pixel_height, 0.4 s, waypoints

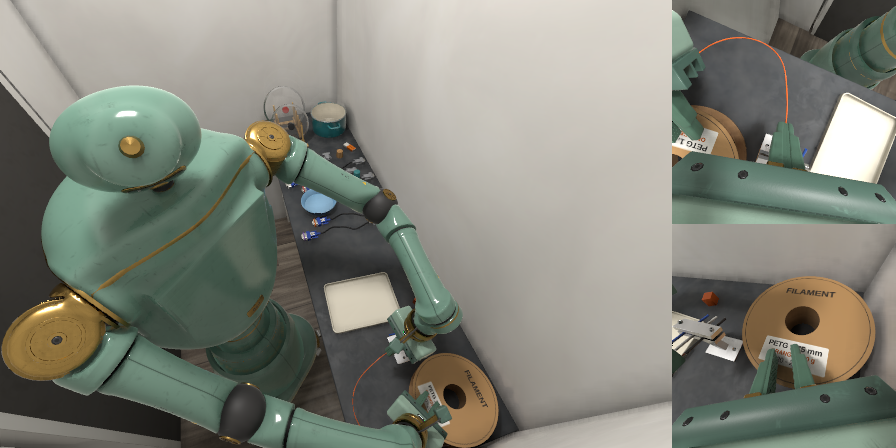R 211 826 120, 53 68 50, 69 0 -73, 20. L 131 797 229, -35 93 -12, -42 -5 91, 0. Base. Camera 897, -1 78 62, 100 1 0

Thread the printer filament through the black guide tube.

R428401067499500501500 L391349098501501497556 B500500500
